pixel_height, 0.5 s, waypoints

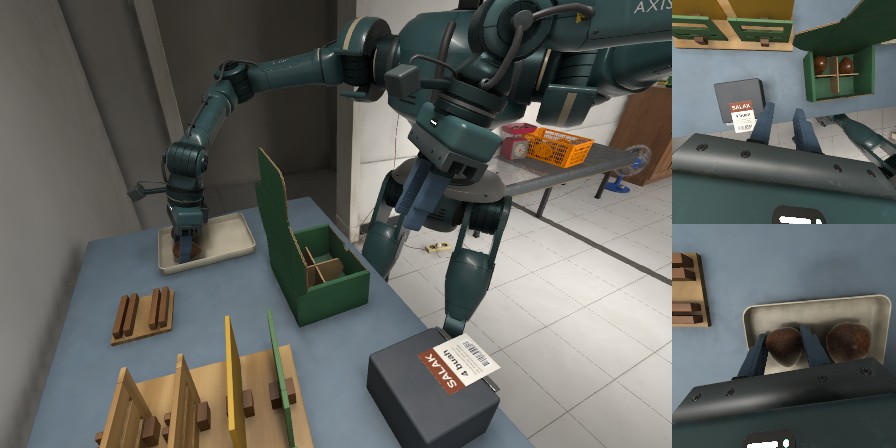R -336 425 571, -23 96 -14, -55 -1 83, 44. L 92 197 349, -34 94 -4, -10 1 100, 28. Base. Camera 444, 0 52 85, 100 0 0

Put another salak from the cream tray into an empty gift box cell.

R179243041500500500495 L409211247 B500500500
